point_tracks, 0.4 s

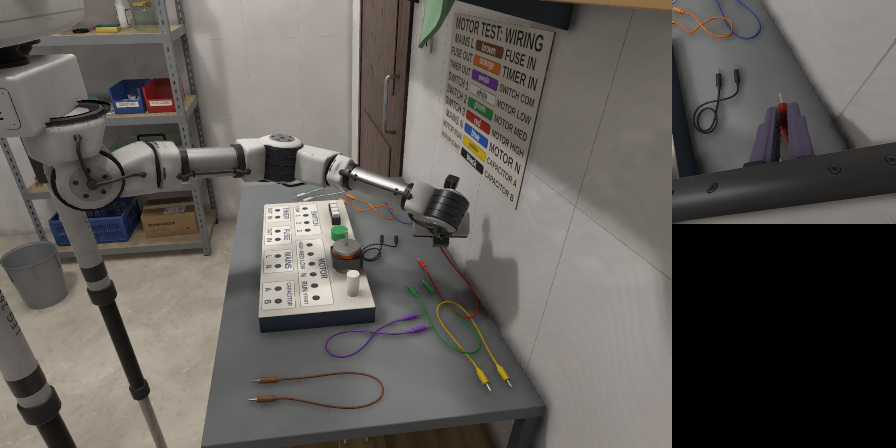R 233 21 994, 15 20 97, 99 2 -16, 10. Base. Camera 636, -1 -87 -50
0: (440.6, 221.3, 0.878)
1: (429.5, 232.1, 0.997)
2: (442.7, 232.3, 0.992)
base: (0.000, 0.000, 0.000)

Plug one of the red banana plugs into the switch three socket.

0: (425.7, 187.7, 0.780)
1: (422.7, 212.3, 0.892)
2: (432.6, 211.4, 0.887)
